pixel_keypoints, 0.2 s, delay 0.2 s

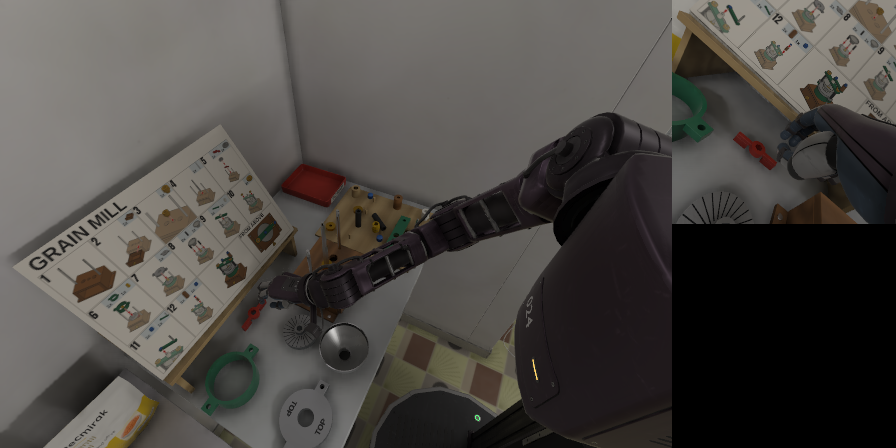R -128 182 722, -25 60 76, -89 -45 6, 13, tips 17 51 96, 18 77 105, 3 77 105, -8 32 50, -18 32 45. Base. Camera 742, -4 -67 -74

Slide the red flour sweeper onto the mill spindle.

R440599599437621603428611600t500500500m500500500r500500500l500500500 B500500500
